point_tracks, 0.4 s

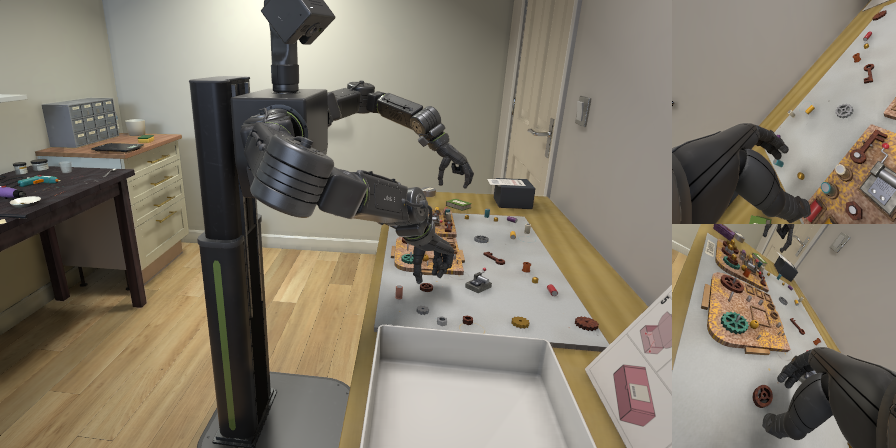R 197 109 988, 0 94 35, 81 -21 55, 40, tips 13 13 104, 20 65 105, 5 66 105, -8 34 56, -18 33 50. L 350 -122 1386, 0 94 35, -95 -12 30, 58, tips 13 -4 105, 20 -75 106, 5 -75 106, -8 -33 55, -18 -33 49. Base. Camera 1314, 0 -94 -35
0: (431.9, 221.3, 0.946)
1: (417.6, 278.0, 0.972)
2: (437.4, 270.4, 1.005)
3: (0.013, 0.013, 0.104)
4: (0.020, 0.065, 0.105)
5: (0.005, 0.066, 0.105)
6: (-0.008, 0.034, 0.056)
7: (-0.018, 0.033, 0.050)
10: (456.1, 141.9, 1.344)
11: (439.1, 180.9, 1.398)
12: (466.0, 183.2, 1.374)
13: (0.013, -0.004, 0.105)
14: (0.020, -0.075, 0.106)
15: (0.005, -0.075, 0.106)
16: (-0.008, -0.033, 0.055)
17: (-0.018, -0.033, 0.049)
base: (0.000, 0.000, 0.000)

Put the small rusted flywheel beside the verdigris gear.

0: (430.8, 226.3, 0.962)
1: (416.7, 282.0, 0.987)
2: (436.3, 274.4, 1.021)
10: (456.1, 142.1, 1.345)
11: (439.1, 181.1, 1.398)
12: (465.8, 183.5, 1.374)
14: (0.021, -0.075, 0.105)
16: (-0.008, -0.034, 0.055)
